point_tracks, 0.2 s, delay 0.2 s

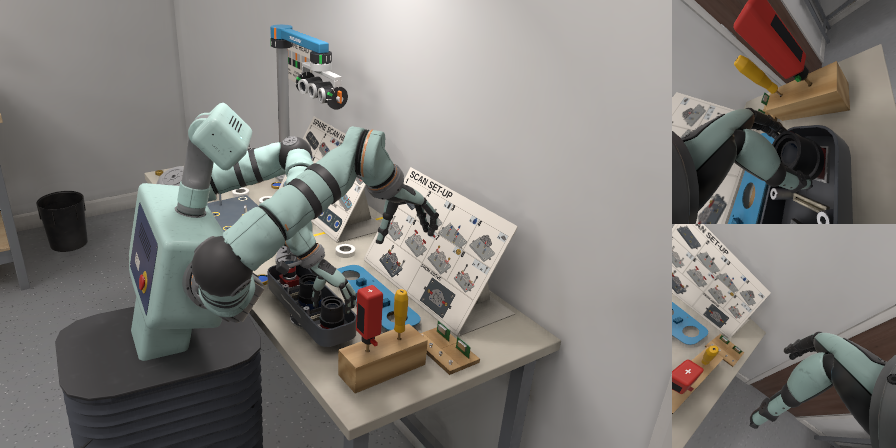R 124 18 1158, -1 88 47, 91 -18 37, 81, tips 13 -10 103, 18 89 104, 3 90 105. L -9 189 1474, -2 88 47, -97 -14 22, 63, tips 13 -1 105, 18 -77 106, 4 -77 106. Base. Camera 1746, 1 -89 -46
0: (408.1, 171.6, 1.102)
1: (379.1, 237.9, 1.139)
2: (427.4, 227.6, 1.176)
3: (0.013, -0.010, 0.103)
4: (0.018, 0.089, 0.104)
5: (0.003, 0.090, 0.105)
10: (331.8, 260.4, 1.417)
11: (313.8, 301.7, 1.483)
12: (348.6, 307.6, 1.465)
13: (0.013, -0.001, 0.105)
14: (0.018, -0.077, 0.106)
15: (0.004, -0.077, 0.106)
base: (0.000, 0.000, 0.000)

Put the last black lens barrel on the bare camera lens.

0: (408.1, 171.6, 1.102)
1: (379.0, 237.9, 1.139)
2: (427.3, 227.6, 1.176)
10: (331.9, 248.0, 1.403)
11: (313.7, 290.3, 1.469)
12: (348.8, 296.1, 1.451)
14: (0.017, -0.077, 0.106)
